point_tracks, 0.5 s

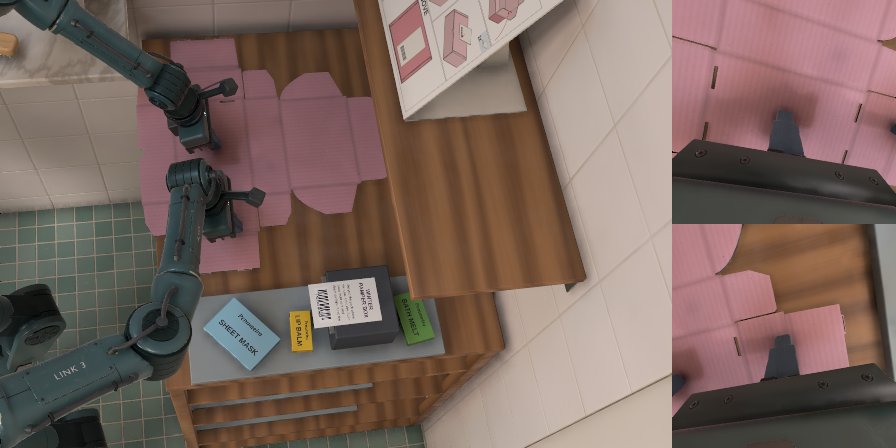R -182 3 1495, 23 35 91, 14 91 -39, 0. L -230 -153 1559, 23 36 91, 16 90 -40, 0. Base. Camera 2156, 11 -40 -91
0: (210.1, 199.8, 1.386)
1: (233.9, 219.8, 1.499)
2: (234.9, 229.9, 1.491)
10: (187.7, 111.1, 1.450)
11: (213.4, 146.2, 1.555)
12: (212.3, 137.0, 1.563)
base: (0.000, 0.000, 0.000)

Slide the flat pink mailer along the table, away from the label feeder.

0: (211.7, 199.6, 1.387)
1: (235.2, 218.4, 1.501)
2: (236.5, 231.0, 1.491)
10: (195.7, 110.8, 1.453)
11: (220.6, 145.8, 1.558)
12: (219.5, 136.6, 1.566)
